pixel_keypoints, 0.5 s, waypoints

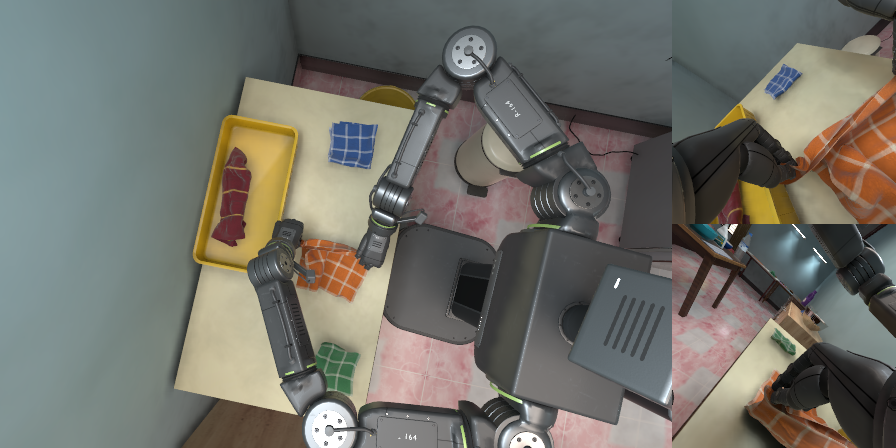R 91 88 909, -7 31 95, -29 90 -32, 0, tips 12 32 106, 18 43 106, 3 41 106, -10 38 102, -23 39 92. L -97 37 913, -3 21 98, -23 95 -21, 0, tips 11 -34 105, 18 -40 105, 3 -40 106, -10 -38 102, -23 -40 92. Base. Camera 995, 0 -8 -100

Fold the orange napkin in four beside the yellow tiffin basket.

R548506543540522538537538534t504534483i498481491m501491495r500500500l500501500 L463478544464507534466493538t505469484i497517492m501510494r500500500l500500500 B500500500
